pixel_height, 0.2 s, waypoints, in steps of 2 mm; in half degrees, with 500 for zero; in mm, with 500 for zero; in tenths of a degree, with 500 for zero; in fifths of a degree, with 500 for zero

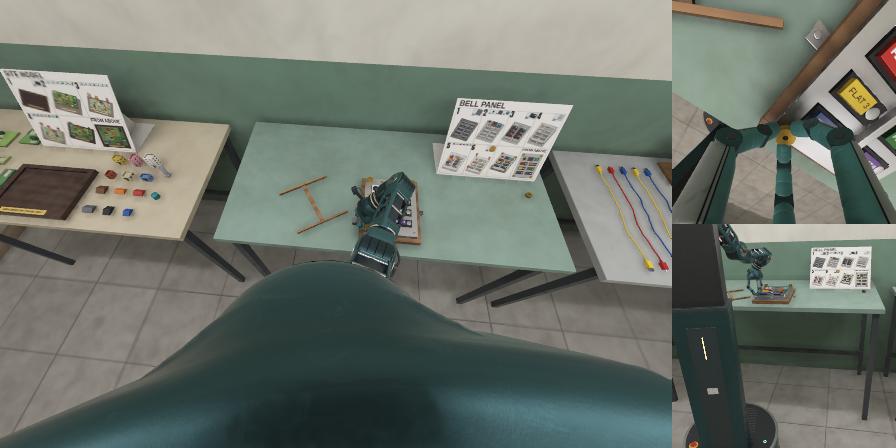R 114 795 413, 1 100 -1, 100 -1 7, 16, tips 0 -14 152, 15 9 151, -16 9 152. Base. Head -7 62. Camera 1706, 0 88 47, 100 0 0

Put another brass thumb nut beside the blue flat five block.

R366225455501560500505t498527483i465490477m539477464 B500500500
